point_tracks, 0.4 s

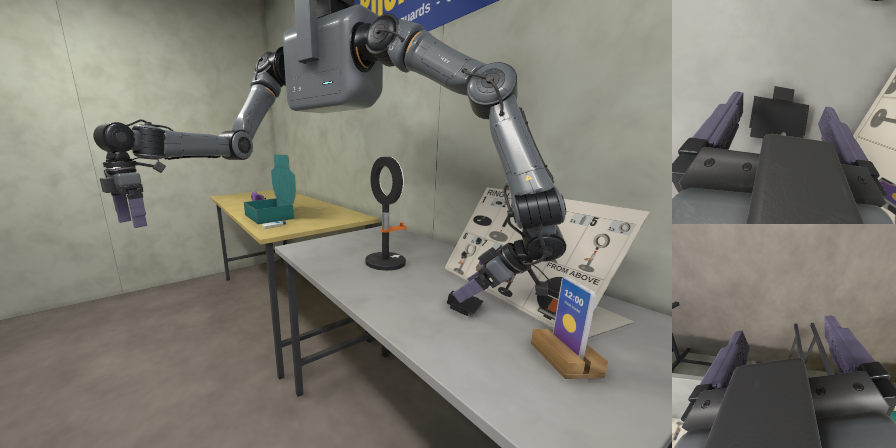R -538 -11 802, 3 97 25, -79 -13 60, 94. L 334 161 772, -49 61 62, 66 -21 72, 94. Base. Camera 417, -3 -97 -25
0: (121.3, 172.9, 0.772)
1: (139.6, 221.6, 0.768)
2: (122.8, 216.3, 0.836)
10: (506.7, 261.6, 0.697)
11: (474.2, 279.0, 0.813)
12: (458.6, 295.2, 0.731)
base: (0.000, 0.000, 0.000)

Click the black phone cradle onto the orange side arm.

0: (121.1, 172.8, 0.772)
1: (139.4, 221.5, 0.768)
2: (122.6, 216.2, 0.837)
10: (503.2, 274.4, 0.706)
11: (471.5, 290.0, 0.821)
12: (456.2, 307.0, 0.740)
